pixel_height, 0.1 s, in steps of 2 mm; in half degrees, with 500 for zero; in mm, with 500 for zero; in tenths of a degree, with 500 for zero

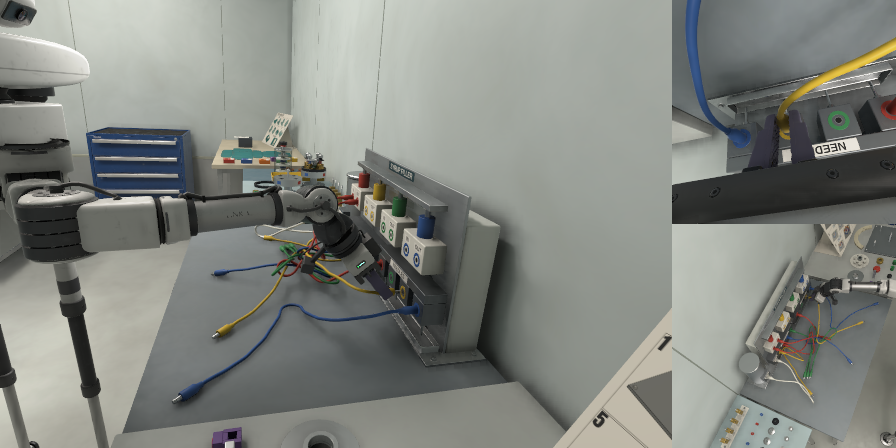R 111 352 665, 62 77 13, -22 1 98, 13. Base. Camera 1240, 2 32 95, 100 -5 0

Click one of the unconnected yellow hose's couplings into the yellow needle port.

R385289443500500500487 B500500500
